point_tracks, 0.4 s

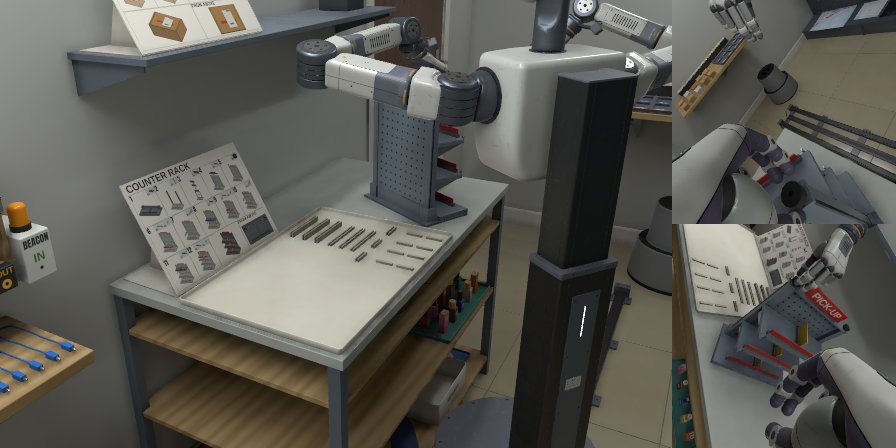R 610 -439 1924, -4 82 57, -97 10 -20, 13, tips 15 32 124, 23 61 125, 6 61 125, -10 40 66, -22 39 59. L 280 -353 1825, 2 92 40, -85 23 -47, 32, tips 15 -23 124, 24 -71 125, 6 -71 125, -10 -40 66, -22 -39 60. Base. Camera 791, -2 -92 -40
0: (548.6, 36.2, 1.856)
1: (544.5, 75.6, 1.927)
2: (534.4, 76.1, 1.921)
3: (0.015, 0.032, 0.124)
4: (0.023, 0.061, 0.125)
5: (0.006, 0.061, 0.125)
6: (-0.010, 0.040, 0.066)
7: (-0.022, 0.039, 0.059)
10: (435.6, 55.0, 1.777)
11: (426.7, 99.5, 1.812)
12: (441.1, 97.0, 1.837)
13: (0.015, -0.023, 0.124)
14: (0.024, -0.071, 0.125)
15: (0.006, -0.071, 0.125)
16: (-0.010, -0.040, 0.066)
17: (-0.022, -0.039, 0.060)
base: (0.000, 0.000, 0.000)

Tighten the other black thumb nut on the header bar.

0: (548.6, 36.2, 1.856)
1: (544.6, 75.6, 1.927)
2: (534.4, 76.1, 1.920)
3: (0.015, 0.033, 0.124)
5: (0.007, 0.061, 0.125)
6: (-0.010, 0.040, 0.065)
7: (-0.021, 0.038, 0.059)
10: (433.8, 34.9, 1.762)
11: (425.0, 80.2, 1.798)
12: (439.2, 77.9, 1.823)
17: (-0.021, -0.040, 0.060)
